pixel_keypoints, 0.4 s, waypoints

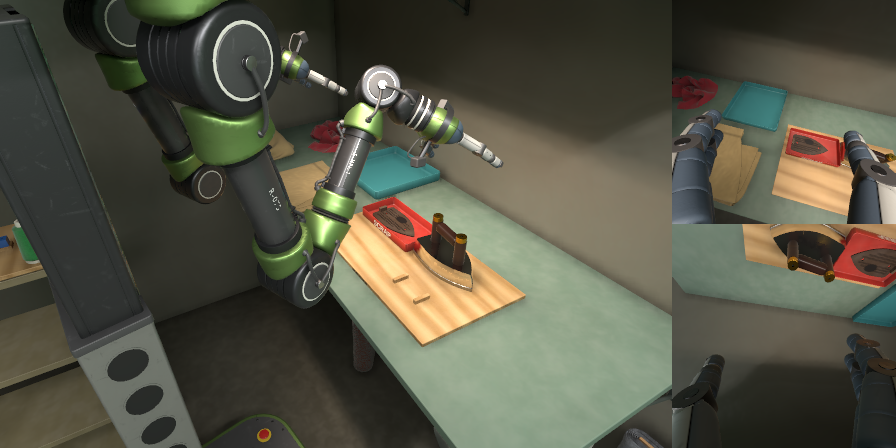R 254 -140 868, 60 32 73, -67 -30 68, 126, tips 0 -75 146, 12 74 146, -12 74 147. L -30 -362 1125, 67 19 71, 61 41 -68, 126, tips 0 75 145, 12 -74 147, -12 -74 147. Base. Camera 1646, -4 -84 -55

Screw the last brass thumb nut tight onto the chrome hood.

R590325450655376449594347455t500500500i500500500m500500500 L454262500 B500500500
